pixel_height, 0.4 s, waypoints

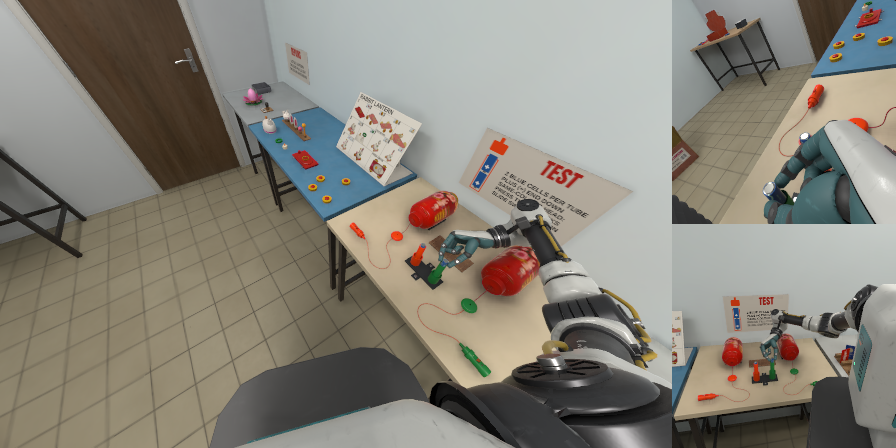R 327 573 354, -63 52 -58, -66 3 75, 6, tips 15 32 125, 16 60 125, 7 45 67, -10 42 58, -21 41 53. Base. Camera 691, 0 76 66, 100 0 0

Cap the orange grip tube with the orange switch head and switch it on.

R447254132504497500508t500493500i499508500m500498504r500500502l500500503
